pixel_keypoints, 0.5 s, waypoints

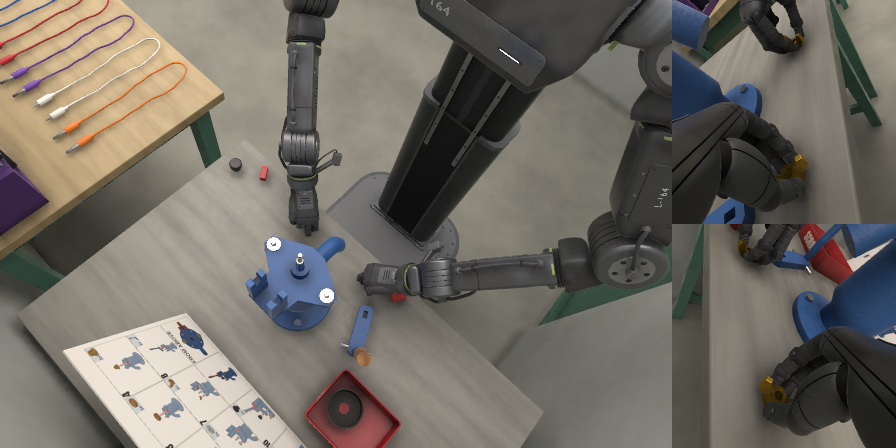R -62 -2 1025, -9 38 92, 13 92 -36, 11, tips 13 27 104, 20 50 106, 5 50 105, -8 33 50, -18 33 45. L 85 129 986, -10 38 92, 96 27 -1, 11, tips 13 -26 104, 20 -49 105, 5 -50 105, -8 -34 49, -18 -33 45. Base. Camera 962, 9 -38 -92

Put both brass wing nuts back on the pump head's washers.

R475450453472480456472492460t501512496i499494498m500493497r500501498l500501499 L552553450545580456535577456t501490497i499506498m500505498r500499499l500499498 B500500500
